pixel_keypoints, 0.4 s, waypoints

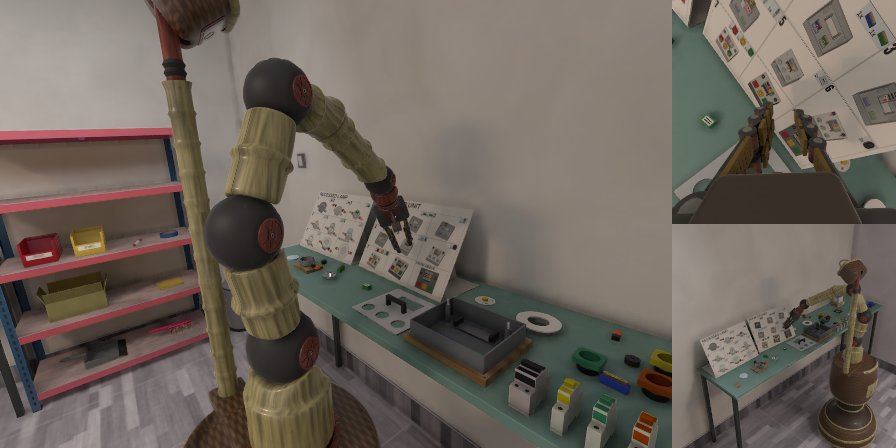R 218 60 1052, 36 65 67, 92 -37 -14, 30. Base. Camera 484, -7 -97 -23

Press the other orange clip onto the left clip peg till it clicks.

R600494418604538418620531407 B500500500
